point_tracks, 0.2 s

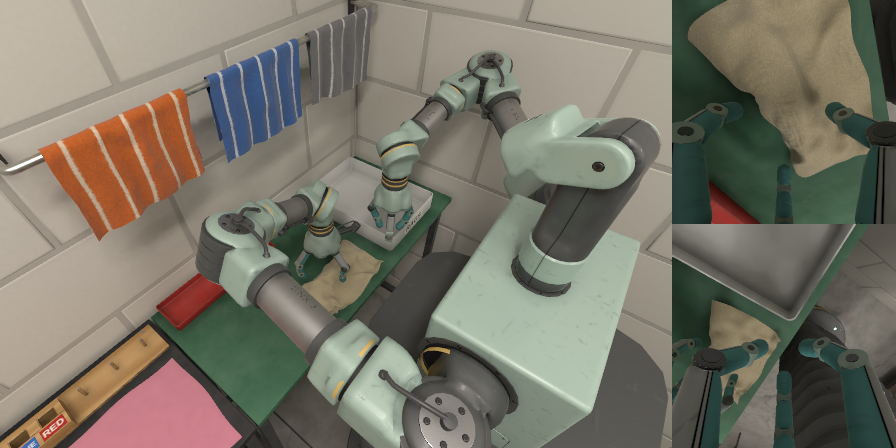R 138 11 934, 3 70 72, 78 43 -45, 39, tips 0 -28 146, 23 14 147, -24 14 146. L -30 115 958, 3 70 72, 80 41 -43, 99, tips 0 58 147, 50 -28 146, -50 -29 147. Base. Camera 1625, -3 -70 -72
0: (392.2, 192.0, 0.848)
1: (378.8, 222.3, 0.947)
2: (398.2, 232.2, 0.920)
3: (0.000, -0.028, 0.146)
4: (0.023, 0.014, 0.147)
5: (-0.024, 0.014, 0.146)
10: (321.0, 235.9, 0.872)
11: (341.8, 276.8, 0.932)
12: (306.5, 256.3, 0.983)
13: (0.000, 0.058, 0.147)
14: (0.050, -0.028, 0.146)
15: (-0.050, -0.029, 0.147)
base: (0.000, 0.000, 0.000)

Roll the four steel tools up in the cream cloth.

0: (392.3, 192.0, 0.848)
1: (378.8, 222.2, 0.947)
2: (398.3, 232.2, 0.920)
4: (0.024, 0.014, 0.147)
10: (320.9, 236.4, 0.873)
11: (341.7, 277.3, 0.933)
12: (306.3, 256.6, 0.985)
14: (0.050, -0.029, 0.146)
